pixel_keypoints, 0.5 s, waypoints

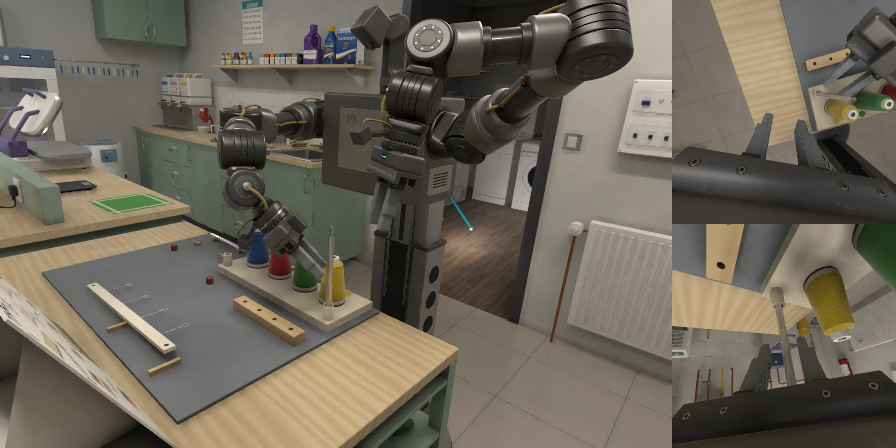R -34 86 840, 67 71 18, 6 -30 95, 34. L 74 -6 728, -24 94 23, -31 -30 90, 30. Base. Camera 476, 4 -95 -30

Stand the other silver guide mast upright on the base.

R432486495473559495476544495 L561391500537487500548500500 B500500500
